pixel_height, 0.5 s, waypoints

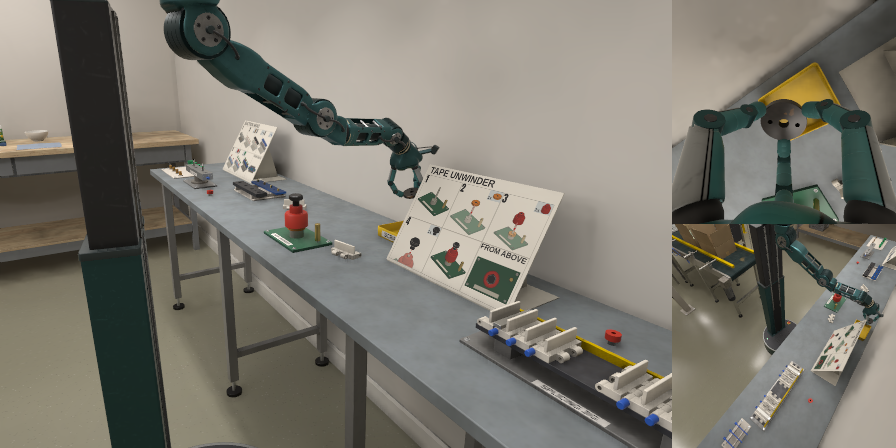R 241 354 1496, 25 94 23, -50 33 -80, 51, tips 0 -33 152, 28 16 151, -31 18 152. Base. Camera 517, 0 30 95, 100 0 0

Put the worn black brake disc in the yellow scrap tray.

R410211090500500500485t500521492i476488490m526480487 B500500500
